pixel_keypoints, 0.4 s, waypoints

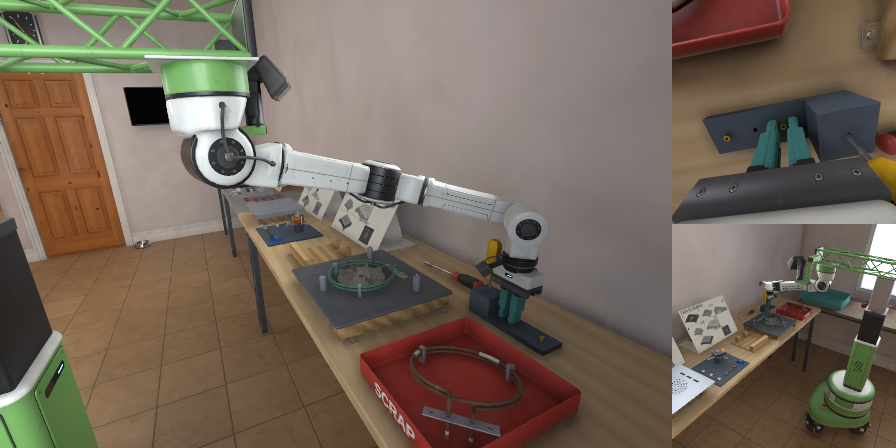R 406 210 770, 3 94 34, -41 -30 86, 15. Base. Camera 479, -5 -96 -29

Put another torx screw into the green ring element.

R678568502675640511667632494
